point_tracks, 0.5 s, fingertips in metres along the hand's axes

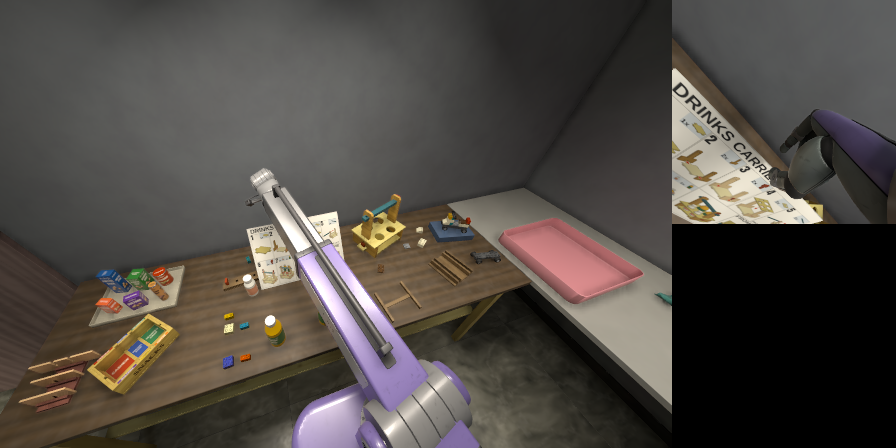R -217 -44 950, 34 74 58, -29 -51 81, 10, tips 15 27 122, 15 68 122, 6 36 87, -9 31 78, -19 32 70. Base. Camera 897, 0 -74 -67
0: (269.3, 189.2, 0.880)
1: (284.2, 214.2, 0.937)
2: (283.5, 210.9, 0.962)
3 thumb: (0.015, 0.027, 0.122)
4 index: (0.015, 0.068, 0.122)
5 middle: (0.006, 0.036, 0.087)
6 ring: (-0.009, 0.031, 0.078)
7 little: (-0.019, 0.032, 0.070)
base: (0.000, 0.000, 0.000)

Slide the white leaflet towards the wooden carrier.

0: (271.0, 197.4, 0.900)
1: (285.6, 221.2, 0.959)
2: (284.8, 218.0, 0.981)
3 thumb: (0.015, 0.031, 0.122)
4 index: (0.015, 0.069, 0.123)
5 middle: (0.006, 0.037, 0.086)
7 little: (-0.018, 0.032, 0.071)
